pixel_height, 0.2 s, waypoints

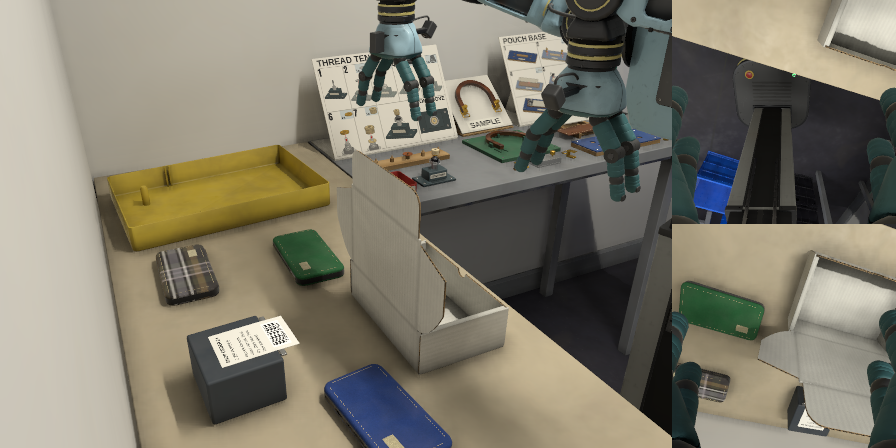R 93 274 994, 0 100 0, 65 0 -76, 112, tips 19 -66 131, 19 66 131, -19 66 131, -19 -66 131. L 297 290 702, 0 100 0, -65 0 76, 112, tips 19 66 131, 19 -66 131, -19 -66 131, -19 66 131. Base. Camera 607, -1 45 89, 100 3 0

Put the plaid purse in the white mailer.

R394102333 L574171316 B504456536
